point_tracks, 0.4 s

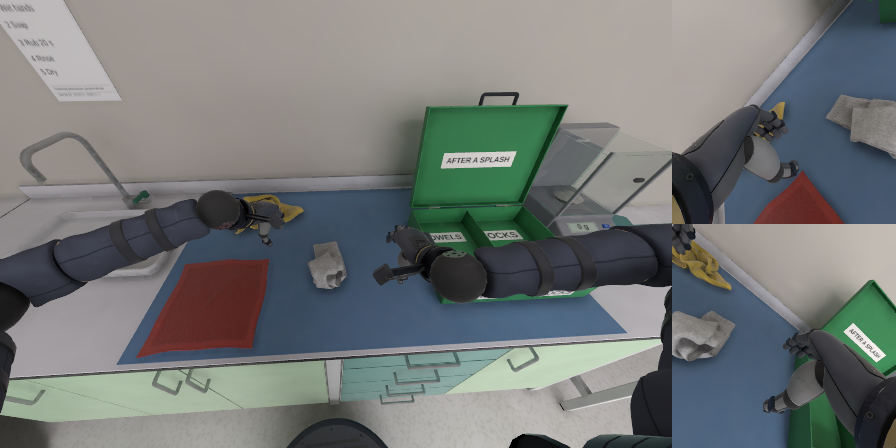R 146 83 545, -3 50 87, -9 -87 49, 88, tips 15 -5 124, 21 98 125, 4 98 125, -13 98 122, -27 98 105. L -173 27 626, 2 65 76, -25 74 -63, 47, tips 15 -17 124, 21 -78 125, 4 -78 125, -12 -79 122, -28 -81 109. Base. Head -6 43. Camera 1478, 0 -73 -68
0: (411.0, 235.0, 0.441)
1: (400.3, 279.1, 0.518)
2: (390.5, 237.3, 0.572)
3: (0.015, -0.005, 0.124)
4: (0.021, 0.098, 0.125)
5: (0.004, 0.098, 0.125)
6: (-0.013, 0.098, 0.122)
7: (-0.027, 0.098, 0.105)
10: (261.5, 201.4, 0.535)
11: (267.8, 242.0, 0.605)
12: (277.9, 223.7, 0.647)
13: (0.015, -0.017, 0.124)
14: (0.021, -0.078, 0.125)
15: (0.004, -0.078, 0.125)
16: (-0.012, -0.079, 0.122)
17: (-0.028, -0.081, 0.109)
base: (0.000, 0.000, 0.000)
head: (-0.099, 0.750)

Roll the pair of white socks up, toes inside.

0: (383.4, 244.2, 0.443)
1: (376.9, 285.7, 0.523)
2: (367.5, 243.4, 0.573)
3: (0.015, -0.004, 0.124)
6: (-0.013, 0.099, 0.122)
7: (-0.028, 0.098, 0.106)
10: (225.6, 196.0, 0.546)
11: (233.7, 237.1, 0.613)
12: (249.7, 221.1, 0.653)
13: (0.016, -0.017, 0.124)
14: (0.021, -0.077, 0.125)
15: (0.004, -0.077, 0.125)
16: (-0.012, -0.078, 0.122)
